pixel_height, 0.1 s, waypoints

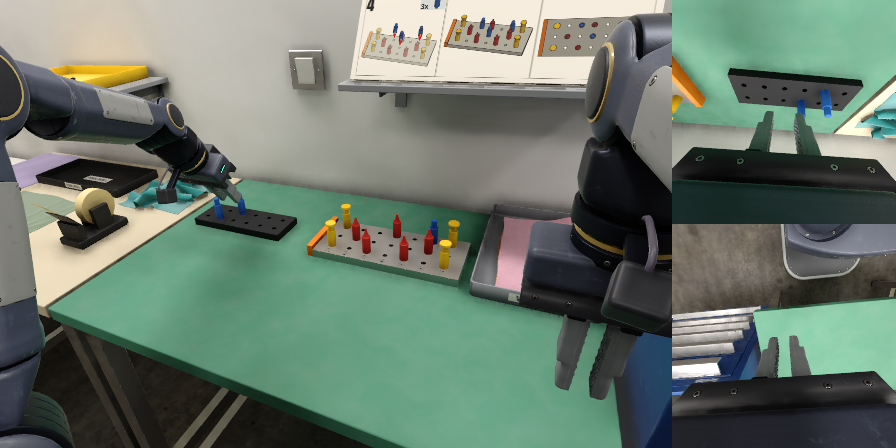R 177 279 227, 0 100 0, -90 0 43, 13. L -242 350 761, 25 82 52, -90 0 43, 26. Base. Camera 451, -3 49 87, 100 7 0

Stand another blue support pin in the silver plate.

R582374172 L211193101501500500500 B500500500
